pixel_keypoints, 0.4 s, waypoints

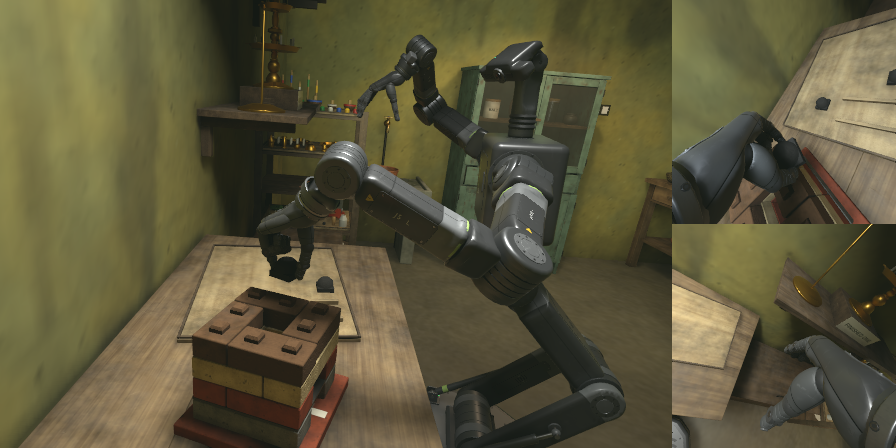R 132 -337 1339, -8 95 31, -97 -14 20, 96, tips 15 -12 123, 21 106 124, 4 106 125, -13 107 122, -28 104 102. L -87 77 760, -7 95 31, 85 23 -48, 24, tips 15 -20 124, 14 -73 125, 6 -45 63, -10 -43 56, -22 -42 51. Base. Camera 1324, 8 -95 -31

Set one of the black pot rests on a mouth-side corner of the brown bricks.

Rt500500500 L456494310461613326445606313t502474493i504526492m500500500r500500500l500500500 B500500500
